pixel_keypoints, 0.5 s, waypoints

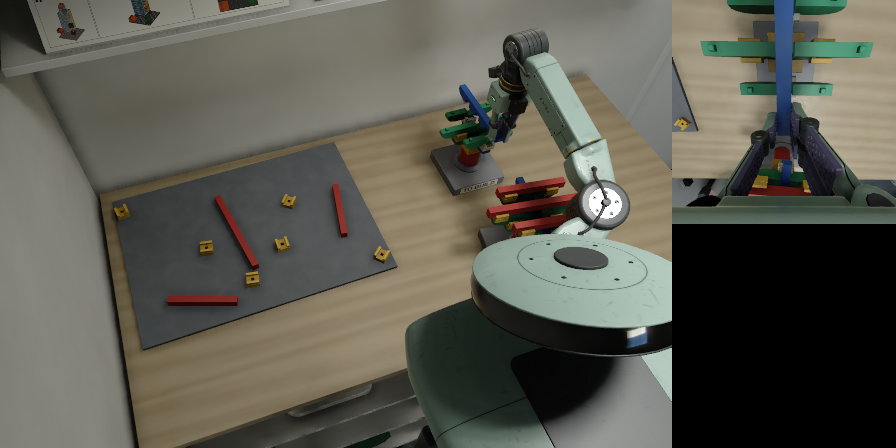R 386 -218 1419, -1 59 81, 94 -27 21, 15. Base. Camera 1250, 1 -58 -81

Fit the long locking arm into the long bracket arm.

R671311508656368509663365506 B500500500
